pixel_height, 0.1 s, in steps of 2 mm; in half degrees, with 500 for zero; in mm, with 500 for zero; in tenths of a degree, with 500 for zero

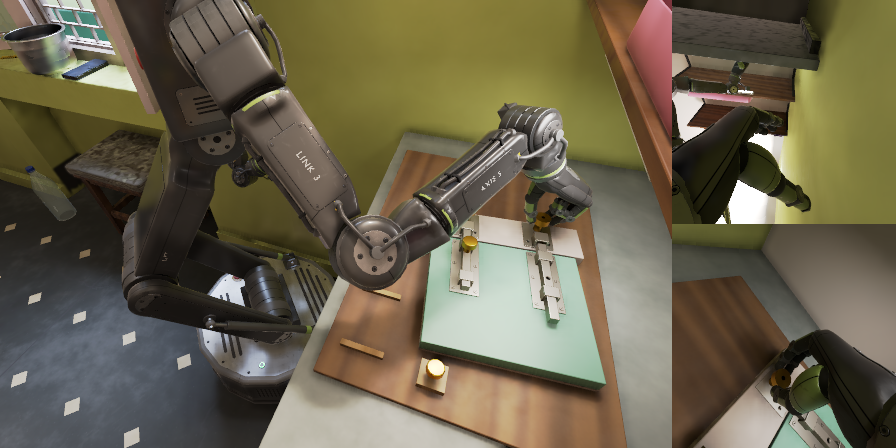R 367 471 466, -1 100 0, 100 1 4, 20, tips 15 30 124, 24 64 125, 7 65 125, -10 41 57, -21 41 51. L -131 547 919, 47 -73 50, -76 -3 65, 96, tips 15 12 123, 21 -106 124, 4 -106 125, -13 -107 122, -28 -104 102. Base. Camera 1344, -2 72 70, 100 3 0

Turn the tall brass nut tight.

R542216437499550500485t503515496i499494499m499492497r499501500l500501499 L297130399
